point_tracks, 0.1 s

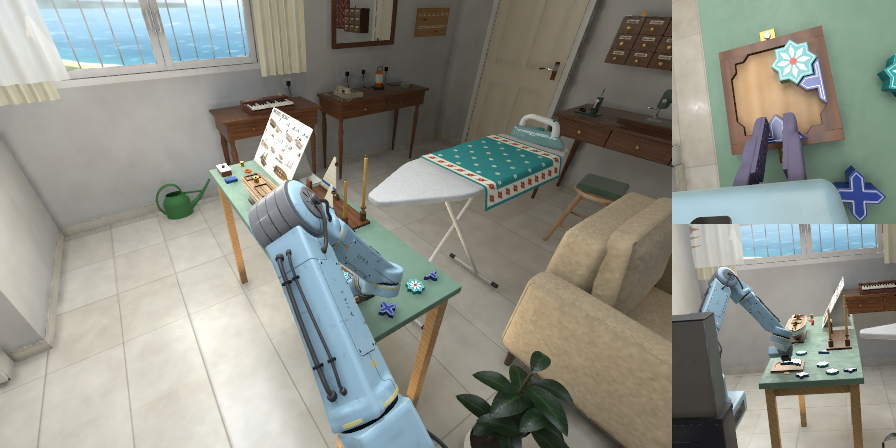R 40 179 907, -35 28 89, 84 -31 44, 16. Base. Camera 722, 0 -82 -58
0: (367.9, 280.7, 0.800)
1: (343.9, 288.4, 0.899)
2: (354.3, 283.4, 0.915)
base: (0.000, 0.000, 0.000)

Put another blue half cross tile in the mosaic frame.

0: (367.8, 281.8, 0.802)
1: (344.4, 289.1, 0.902)
2: (353.7, 284.6, 0.916)
